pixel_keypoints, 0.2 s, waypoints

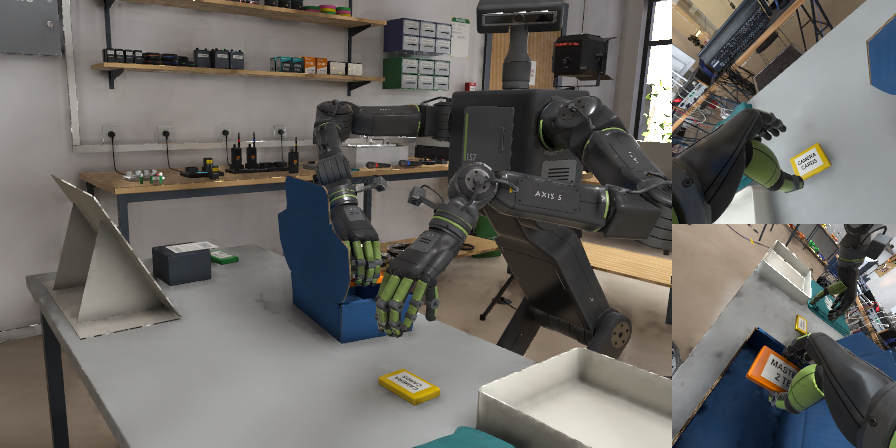R 51 100 1125, -2 98 18, 43 17 -89, 52, tips 15 15 124, 21 82 126, 4 82 125, -13 83 122, -27 79 109. L 110 143 855, -2 98 20, 81 -10 57, 75, tips 15 -2 125, 21 -92 126, 4 -92 125, -13 -92 121, -27 -91 108. Base. Camera 1202, 1 -98 -20

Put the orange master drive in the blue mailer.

R525512506517594500530605513t502528494i499484498m500491499r500497500l500500500 L575524500593630499548649502t500500500i500500500r500500500l499497499
